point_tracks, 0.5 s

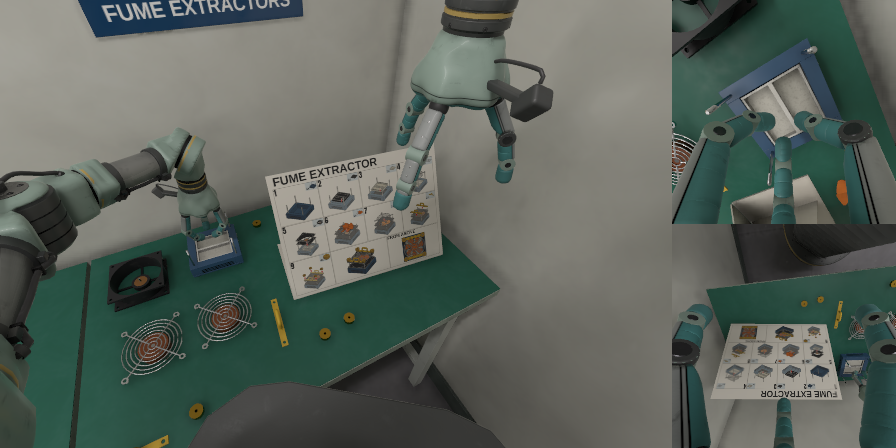R 126 -72 383, 0 72 70, -99 -12 12, 142, tips 0 -82 147, 71 41 147, -71 41 147. L -329 19 777, -10 69 72, -40 -69 60, 22, tips 0 20 147, 16 -10 146, -16 -10 146. Base. Head 9 44. Camera 649, 0 -71 -70
0: (462.7, 62.5, 0.300)
1: (502.3, 171.9, 0.374)
2: (370.5, 159.8, 0.393)
3: (0.000, -0.082, 0.147)
4: (0.071, 0.041, 0.147)
5: (-0.071, 0.041, 0.147)
10: (195.7, 194.8, 0.691)
11: (205.2, 224.5, 0.790)
12: (207.6, 236.2, 0.764)
13: (0.000, 0.020, 0.147)
14: (0.016, -0.010, 0.146)
15: (-0.016, -0.010, 0.146)
base: (0.000, 0.000, 0.000)
head: (0.164, 0.769)

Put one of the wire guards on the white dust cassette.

0: (462.7, 62.5, 0.300)
1: (502.2, 171.9, 0.374)
2: (370.4, 159.7, 0.393)
10: (192.3, 187.0, 0.676)
11: (202.3, 218.0, 0.775)
12: (204.8, 230.5, 0.748)
13: (0.000, 0.021, 0.147)
14: (0.018, -0.011, 0.146)
15: (-0.017, -0.010, 0.147)
